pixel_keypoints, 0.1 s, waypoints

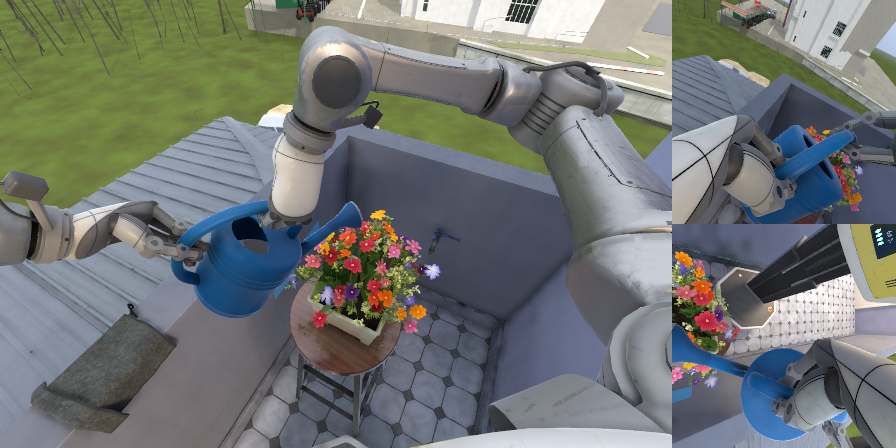R -94 -28 487, -51 14 85, -2 99 -17, 0, tips 18 47 132, 25 58 135, 6 49 132, -11 56 131. L -209 39 445, 78 49 39, 10 52 -85, 0, tips 17 -42 132, 25 -54 136, 6 -48 132, -11 -52 131. Head -17 48. Camera 1596, 0 -67 -75

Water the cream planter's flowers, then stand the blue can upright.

R479449507444466502444483501t497523489i496480491m500495497r500496498 L273468484356539490360527490t501476490i494522489m500504498r500503499 E503500
